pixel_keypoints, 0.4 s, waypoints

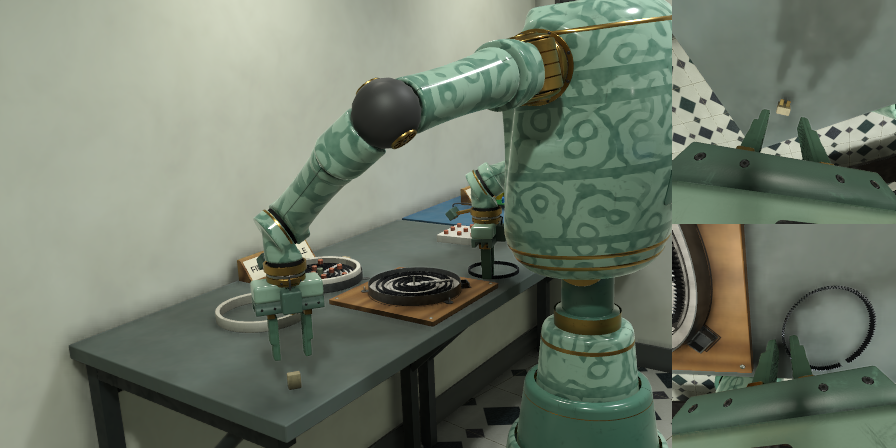R 349 110 1713, 8 97 23, 39 -25 89, 17. L -73 206 1228, 6 97 24, 97 -12 22, 40. Base. Camera 551, -7 -97 -23

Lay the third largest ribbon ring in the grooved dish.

R648495500649572505651568496 L450582500 B500500500
